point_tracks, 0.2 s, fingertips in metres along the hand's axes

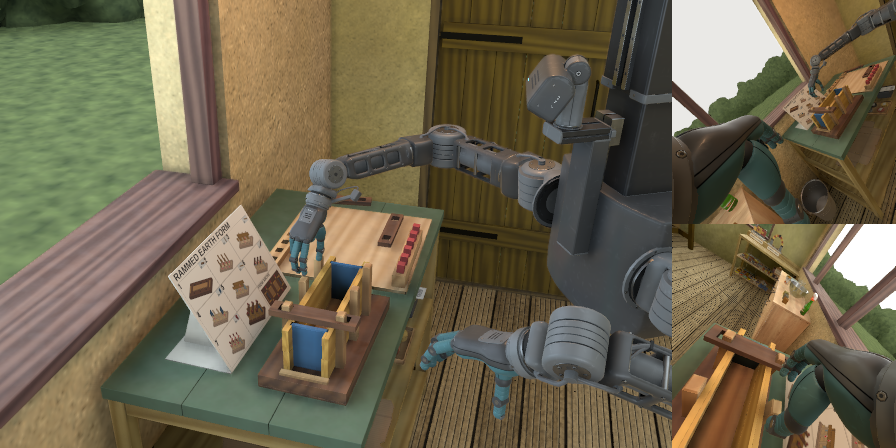R -63 95 1699, 0 89 46, -53 39 -75, 60, tips 15 9 124, 24 84 125, 6 84 125, -10 41 66. L 192 231 1010, -19 77 61, 67 56 -50, 96, tips 15 12 123, 21 -106 124, 4 -106 125, -13 -107 122. Base. Camera 1104, 0 -89 -46
0: (308.6, 218.0, 1.644)
1: (318.3, 254.9, 1.729)
2: (300.0, 268.9, 1.669)
3 thumb: (0.015, 0.009, 0.124)
4 index: (0.024, 0.084, 0.125)
5 middle: (0.006, 0.084, 0.125)
6 ring: (-0.010, 0.041, 0.066)
10: (493.9, 326.1, 0.937)
11: (498.1, 409.6, 0.982)
12: (437.4, 356.0, 1.039)
13 thumb: (0.015, 0.012, 0.123)
14 index: (0.021, -0.106, 0.124)
15 middle: (0.004, -0.106, 0.125)
16 ring: (-0.013, -0.107, 0.122)
base: (0.000, 0.000, 0.000)

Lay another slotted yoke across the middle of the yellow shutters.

0: (307.3, 209.2, 1.697)
1: (318.5, 246.0, 1.780)
2: (297.0, 258.0, 1.725)
4 index: (0.023, 0.084, 0.125)
10: (493.8, 326.1, 0.937)
11: (498.0, 409.6, 0.982)
12: (437.3, 356.0, 1.039)
